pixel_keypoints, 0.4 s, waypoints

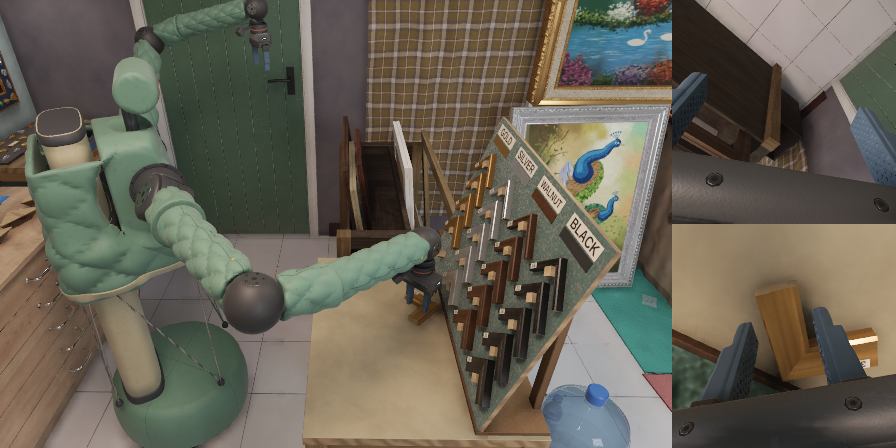R 230 226 1300, 2 84 54, -70 -37 61, 43. L -298 -640 1850, 1 84 54, -47 -47 74, 110. Base. Camera 1689, -1 -84 -54

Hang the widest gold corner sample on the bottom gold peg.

R584586515590644512570625516 L422214500420256500431266500 B500500500
